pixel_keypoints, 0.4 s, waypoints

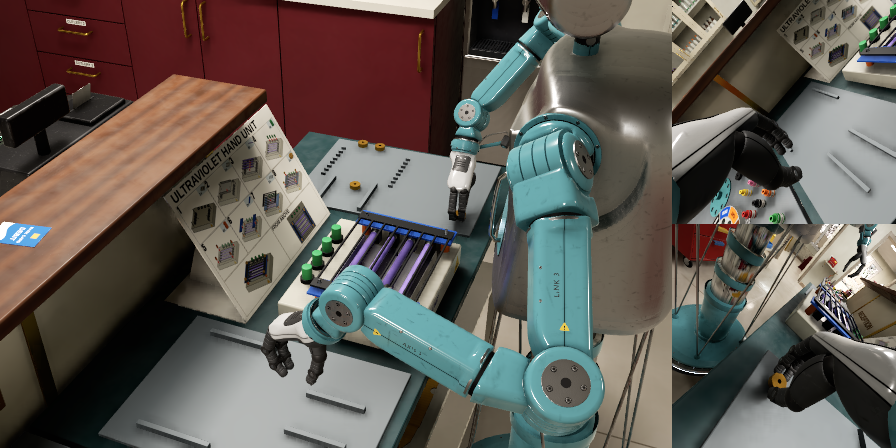R 287 -27 1889, 2 83 56, -39 52 -76, 19, tips 16 30 124, 24 64 125, 6 64 126. L -57 220 1226, 2 83 56, 85 29 -45, 29, tips 15 -25 124, 23 -69 125, 7 -69 125. Base. Camera 1070, -2 -83 -56

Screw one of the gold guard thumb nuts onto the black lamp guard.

R626366471624433469621440475t500511497i499496499m500493498 L458626500476727499447707501t500500500i500501500m500500500 B500500500
